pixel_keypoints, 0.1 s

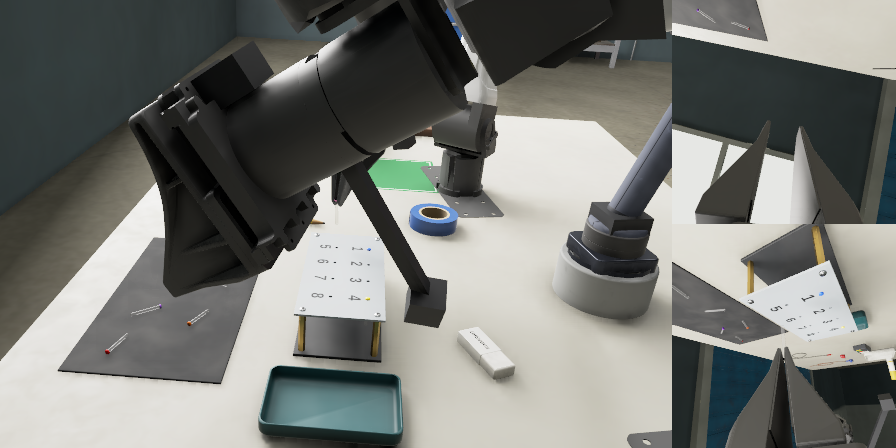R 4 -31 635, -36 91 -22, 91 28 -32, 3. L -88 29 377, -82 37 45, -25 48 -84, 24. Camera 350, 5 -90 -43

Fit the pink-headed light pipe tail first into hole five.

R545313504498458501514464502 L517455500340598500372540500
